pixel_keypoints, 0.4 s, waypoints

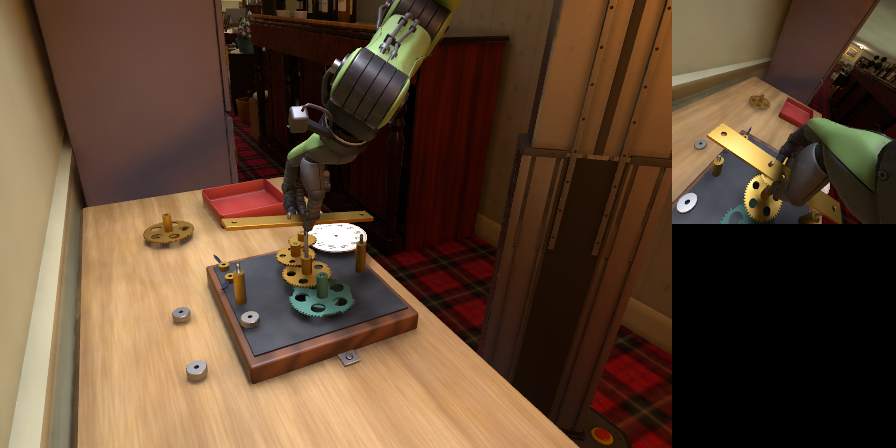R -47 -11 646, -13 91 39, -45 -40 80, 23, tips 15 28 124, 24 65 125, 6 65 125, -10 43 55. Base. Camera 430, 1 -90 -44

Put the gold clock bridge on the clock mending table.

R456382386473523401458516379t502519494i499490497m500491496r500500500
